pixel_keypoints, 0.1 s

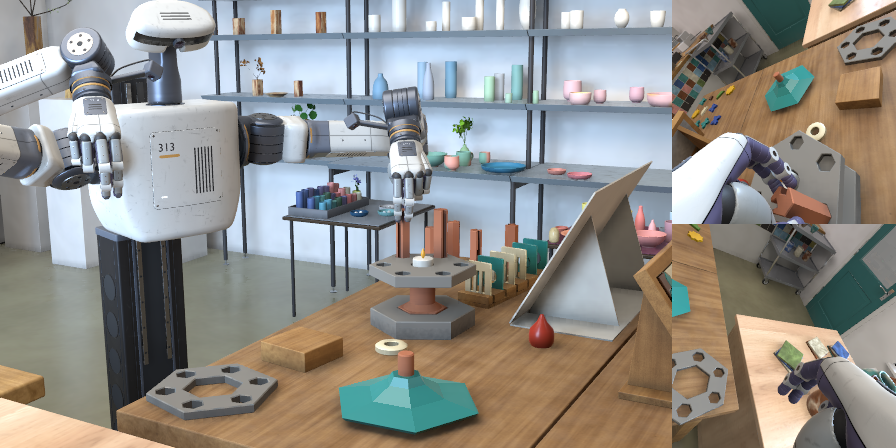R -351 -61 1419, 2 98 21, 29 20 -94, 67, tips 15 6 124, 24 88 125, 7 88 126, -10 41 66, -21 39 59. L 126 -21 1748, 2 98 21, -5 -21 98, 26, tips 14 -25 124, 24 -65 125, 6 -67 125, -10 -43 56, -22 -42 51. Base. Camera 547, -2 -98 -21

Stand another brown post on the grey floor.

R269325500273434501276447498t500500500i500500500m500500500r500500500l500500500 L564373498563462503567471493t500507500i500488500m500491500r500502505l500502505
